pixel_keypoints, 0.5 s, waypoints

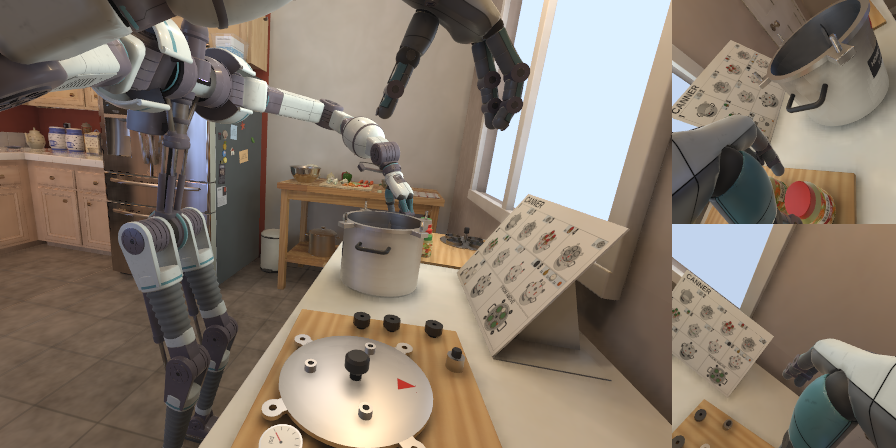R 137 -147 418, -9 97 24, 99 11 -6, 119, tips 21 -14 152, 34 129 154, 9 130 155. L 218 -8 1109, 7 95 30, -40 -25 88, 35, tips 21 -19 153, 21 -96 154, 9 -54 93. Base. Camera 1213, 8 -97 -24

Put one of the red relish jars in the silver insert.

R621174500t500500500m499500500 L560458506555505510566512502t500500500m500500500 B500500500
